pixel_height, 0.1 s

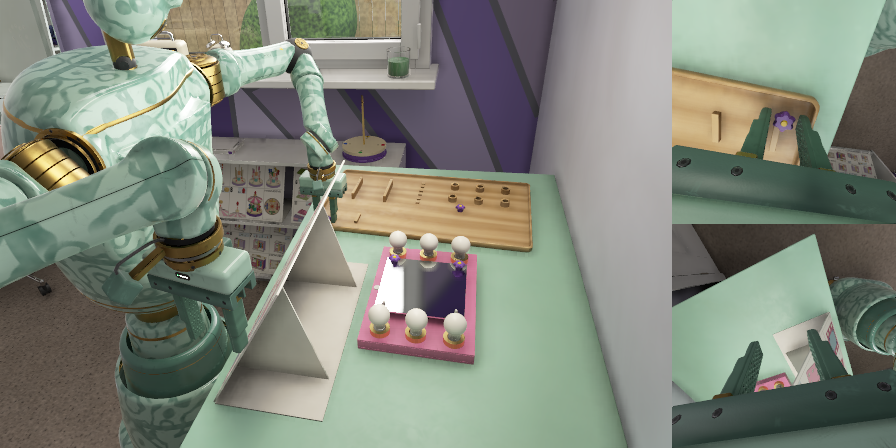R -171 419 426, 0 100 1, -91 0 41, 53. L -70 678 1095, 1 100 -1, -95 1 31, 30. Base. Camera 700, -4 54 84, 100 7 0

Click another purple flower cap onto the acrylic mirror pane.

R216332281 L325216021500500500470 B500500500
